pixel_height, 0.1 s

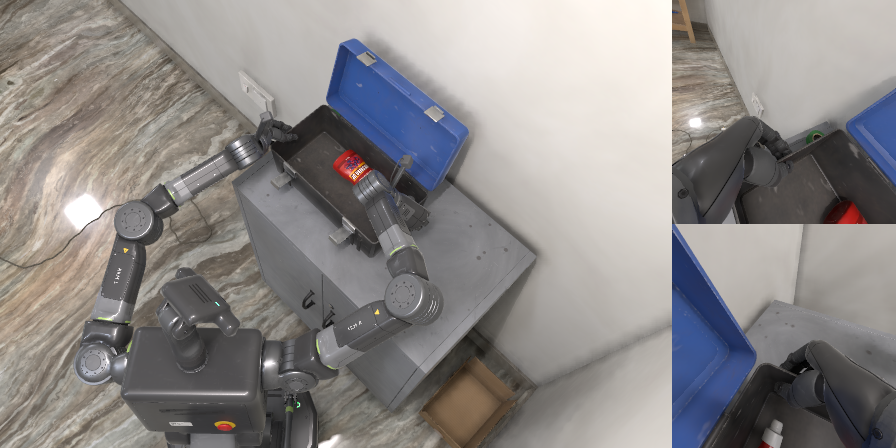R 232 1386 670, 22 85 47, 75 15 -64, 0, tips 16 43 123, 22 57 125, 4 58 125, -12 57 121, -26 54 109. L -104 1371 890, 76 61 22, 44 -24 -86, 1, tips 15 -39 123, 21 -55 125, 5 -55 125, -13 -53 122, -28 -52 110. Camera 1465, 1 91 41, 100 -1 0

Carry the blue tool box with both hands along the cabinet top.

R416208078500500500501t500499500i501501500m500501500r500501500l500501500 L292134093498501499501t500501500i500499500m500499500r500499499l500498500
